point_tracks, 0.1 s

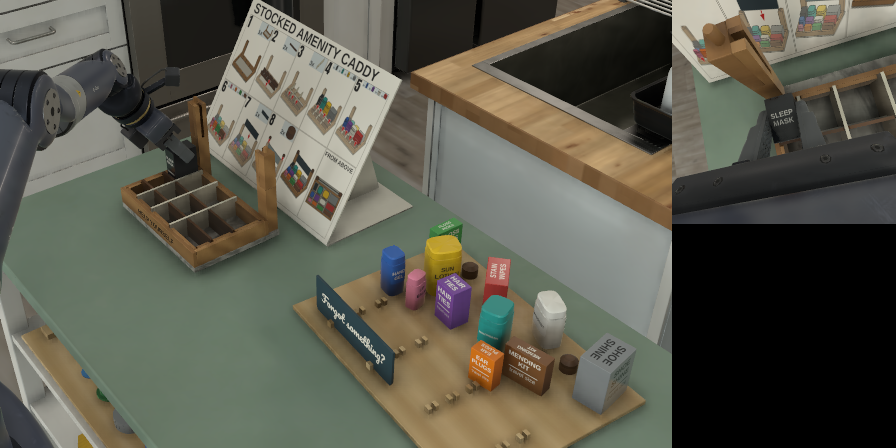R -273 -129 1666, 44 46 77, 62 46 -63, 29. Base. Camera 963, 0 -81 -59
0: (138.1, 111.7, 1.574)
1: (172.0, 143.6, 1.682)
2: (186.7, 155.1, 1.651)
base: (0.000, 0.000, 0.000)

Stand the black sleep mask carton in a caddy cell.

0: (138.5, 114.0, 1.576)
1: (172.7, 146.0, 1.684)
2: (186.6, 157.0, 1.654)
